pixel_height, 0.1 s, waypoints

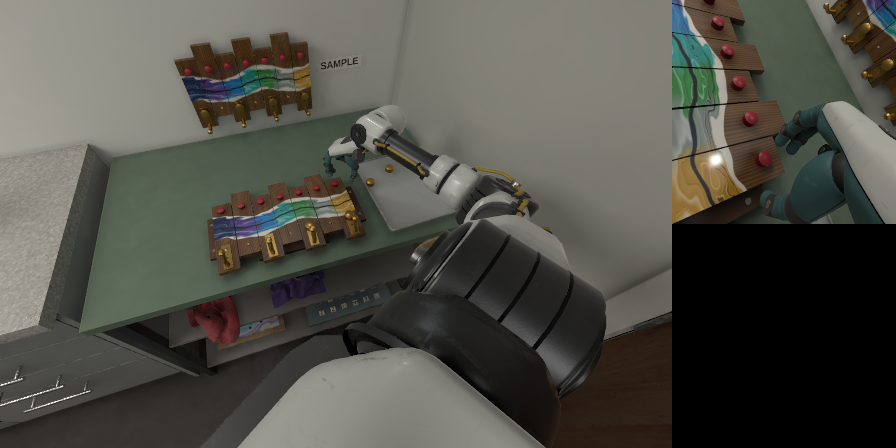R 15 605 615, 0 100 0, -88 0 47, 48, tips 15 15 124, 24 78 126, 6 78 125, -10 40 66, -22 39 59. Base. Head -48 54. Camera 685, 0 81 59, 100 0 0

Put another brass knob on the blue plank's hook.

R353166075501517500501t500500501i500500500m500500500r500500500l500500500 B500500500 E503500
